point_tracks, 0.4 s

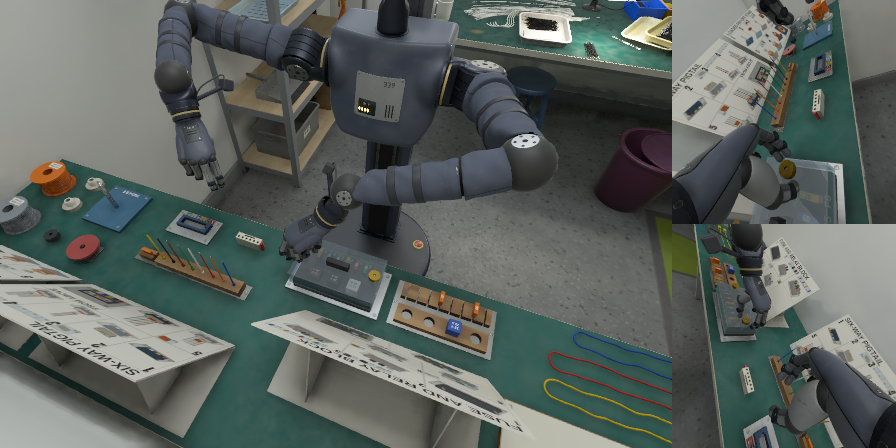R -285 -111 835, 2 62 78, 36 73 -58, 36, tips 15 21 124, 23 72 125, 7 73 126, -10 40 66, -21 39 59. L -76 64 845, 2 61 79, 97 -19 13, 34, tips 15 -22 124, 24 -71 126, 6 -72 125, -10 -40 66, -21 -39 60. Base. Camera 796, -2 -62 -79
0: (198.1, 134.3, 0.741)
1: (212.6, 168.2, 0.851)
2: (216.4, 183.7, 0.819)
3: (0.015, 0.021, 0.124)
4: (0.023, 0.072, 0.125)
5: (0.007, 0.073, 0.126)
6: (-0.010, 0.040, 0.066)
7: (-0.021, 0.039, 0.059)
10: (298.2, 218.6, 0.750)
11: (314.4, 247.7, 0.849)
12: (292.0, 252.3, 0.842)
13: (0.015, -0.022, 0.124)
14: (0.024, -0.071, 0.126)
15: (0.006, -0.072, 0.125)
16: (-0.010, -0.040, 0.066)
17: (-0.021, -0.039, 0.060)
base: (0.000, 0.000, 0.000)

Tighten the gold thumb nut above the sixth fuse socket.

0: (198.1, 134.2, 0.741)
1: (212.6, 168.2, 0.852)
2: (216.4, 183.6, 0.819)
4: (0.024, 0.073, 0.125)
10: (297.6, 219.7, 0.749)
11: (312.0, 249.2, 0.846)
12: (293.4, 252.8, 0.841)
13: (0.015, -0.029, 0.124)
14: (0.024, -0.063, 0.126)
15: (0.006, -0.064, 0.125)
